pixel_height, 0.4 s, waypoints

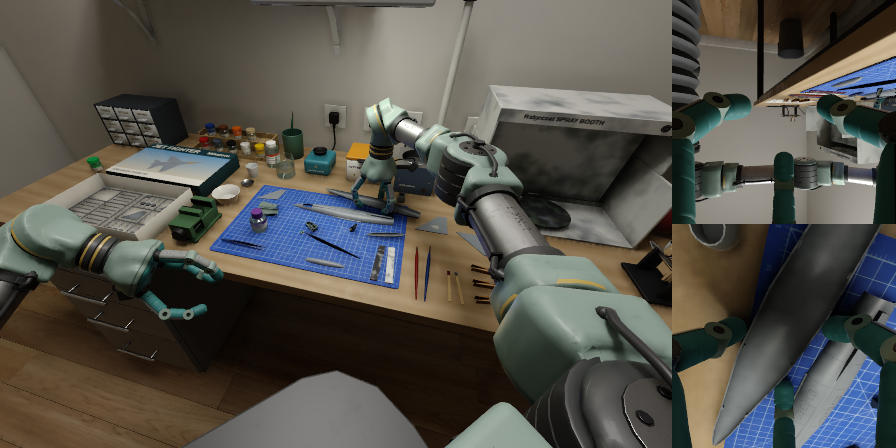R 113 474 665, 0 100 0, -48 0 -88, 67, tips 0 -41 145, 36 21 146, -36 21 146. L -226 408 319, 84 53 3, -30 42 86, 58, tips 0 37 146, 32 -19 147, -32 -19 147. Camera 493, 0 64 77, 100 0 0

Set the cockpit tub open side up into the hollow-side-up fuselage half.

R374203016500501500493t500502498i496498498m503498499 L207286085500501500501t500500500i500500500m500500500
